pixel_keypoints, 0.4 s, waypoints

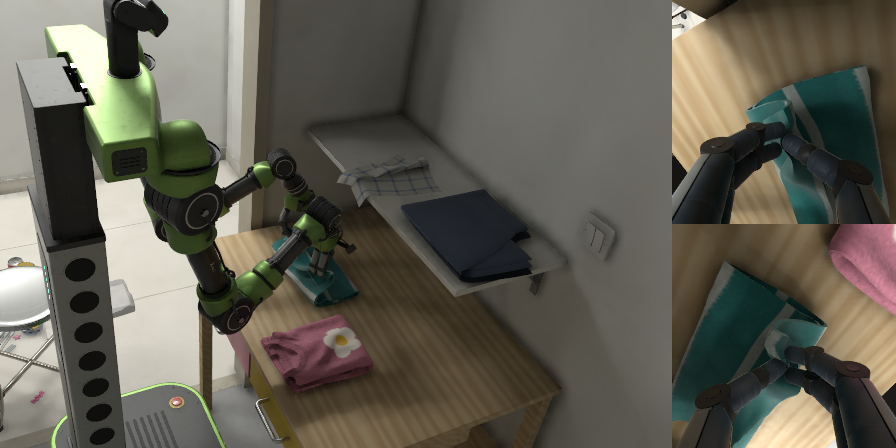R -42 130 2006, -19 82 54, -43 42 -80, 0, tips 0 -7 142, 12 9 144, -12 7 144. L -127 27 2137, -20 83 53, 98 16 12, 0, tips 0 7 142, 12 -7 144, -12 -9 145. Base. Camera 2104, 10 -81 -58

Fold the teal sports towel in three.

R502525516495573515492578515t500516492i500486494m500487494 L473470515468522514462519514t500484492i500513494m500515493 B500500500
